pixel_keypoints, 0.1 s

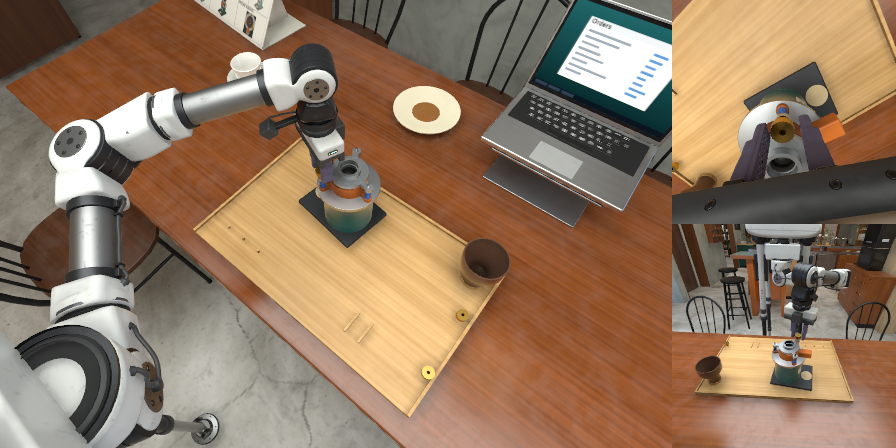R -28 -108 763, 2 51 86, -45 -76 46, 33. Base. Camera 1537, -2 -51 -86

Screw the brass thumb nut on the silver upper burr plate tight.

R481351500495427504475407496 B500500500
